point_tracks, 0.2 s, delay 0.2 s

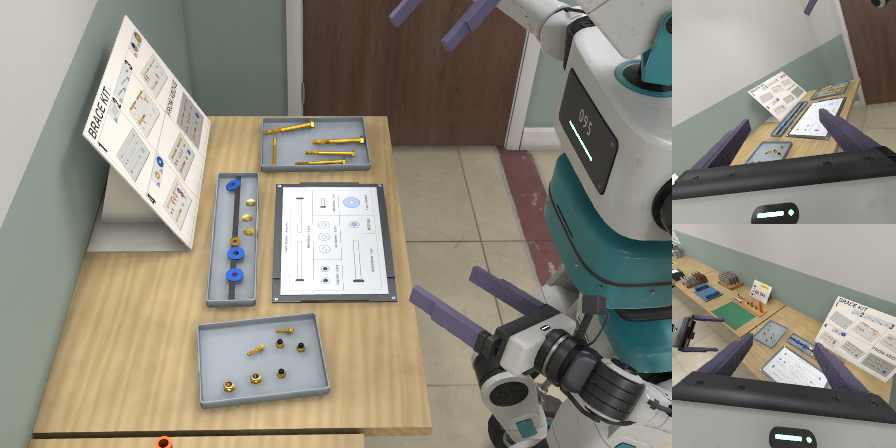R 137 -306 1242, -66 75 -6, -60 -47 65, 113. L 162 88 1122, -68 -44 59, 70 -15 69, 128. Camera 1017, 2 -75 -66
0: (471.7, -28.4, 1.250)
1: (451.7, 41.1, 1.199)
2: (394.9, 15.2, 1.286)
10: (518.5, 329.7, 1.051)
11: (479.7, 274.9, 1.173)
12: (416.5, 296.8, 1.070)

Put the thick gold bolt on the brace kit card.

0: (436.1, 2.1, 1.287)
1: (399.0, 68.1, 1.287)
2: (381.4, 55.7, 1.323)
10: (518.4, 329.8, 1.051)
11: (479.7, 274.9, 1.173)
12: (416.4, 296.9, 1.070)
